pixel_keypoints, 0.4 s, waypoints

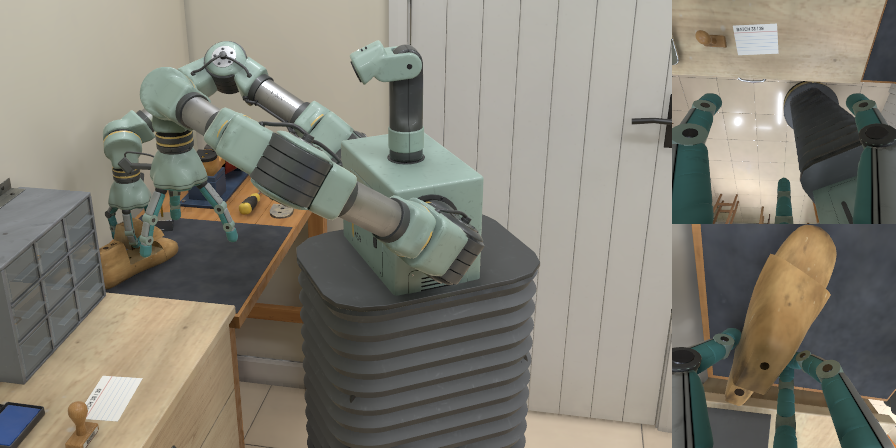R -452 36 2093, 3 91 42, 84 21 -50, 34, tips 0 -60 146, 4 7 146, -5 6 147. L -254 13 1556, 3 90 43, -33 -39 86, 142, tips 0 82 147, 71 -41 147, -71 -41 147. Base. Camera 1001, -3 -90 -43

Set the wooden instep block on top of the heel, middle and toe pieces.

R290456500288526501309533498t500549488i461473452m540474452 L342411500340482500358540500 B500500500
